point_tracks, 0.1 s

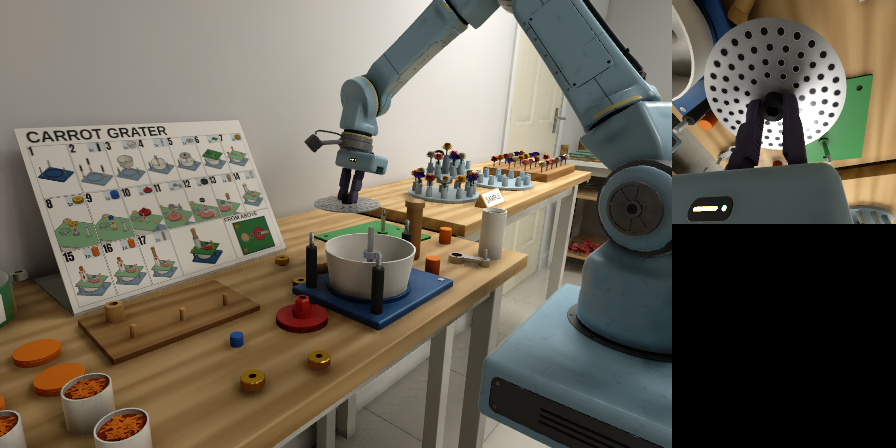R 17 -58 908, -21 97 11, -66 -22 72, 19. Camera 328, 2 -96 -28
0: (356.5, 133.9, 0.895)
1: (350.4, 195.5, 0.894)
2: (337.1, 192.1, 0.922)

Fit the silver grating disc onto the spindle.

0: (365.7, 127.5, 0.837)
1: (360.3, 193.1, 0.837)
2: (347.6, 190.8, 0.855)
